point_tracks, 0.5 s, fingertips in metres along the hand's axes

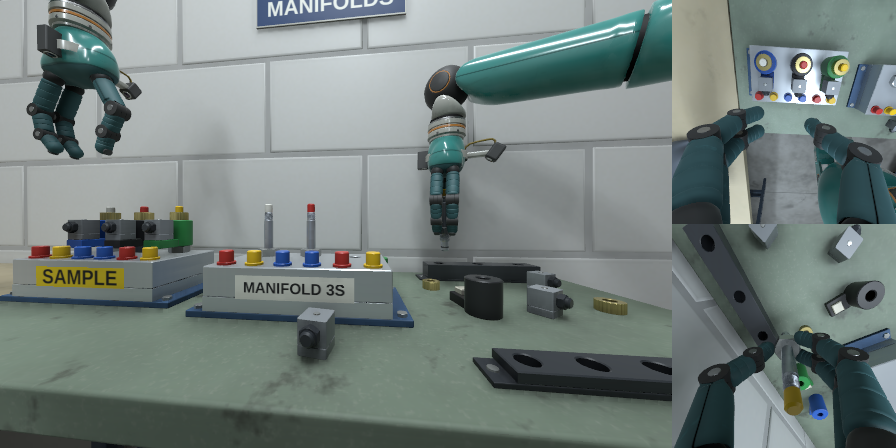R 190 2 390, -1 100 0, -48 0 -88, 21, tips 0 -19 145, 12 19 146, -12 19 146. L -357 -113 318, 1 100 1, 99 -1 -10, 44, tips 0 32 146, 12 -30 147, -12 -30 147. Base. Head 6 0. Camera 105, 0 -100 0
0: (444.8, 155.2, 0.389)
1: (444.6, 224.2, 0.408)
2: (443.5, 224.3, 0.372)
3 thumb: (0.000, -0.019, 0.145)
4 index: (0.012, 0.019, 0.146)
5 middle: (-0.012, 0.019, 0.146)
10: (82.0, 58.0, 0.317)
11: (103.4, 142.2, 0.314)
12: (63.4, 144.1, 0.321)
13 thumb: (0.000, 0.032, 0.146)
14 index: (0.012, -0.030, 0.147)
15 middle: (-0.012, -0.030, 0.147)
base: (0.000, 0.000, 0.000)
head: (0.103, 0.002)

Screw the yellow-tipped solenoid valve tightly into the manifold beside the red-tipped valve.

0: (380.6, 128.0, 0.339)
1: (374.8, 207.9, 0.350)
2: (386.1, 206.9, 0.327)
3 thumb: (0.000, -0.008, 0.141)
4 index: (0.012, 0.012, 0.144)
5 middle: (-0.012, 0.011, 0.143)
10: (81.8, 58.5, 0.317)
11: (103.3, 142.6, 0.314)
12: (63.1, 144.5, 0.321)
head: (0.103, 0.000)
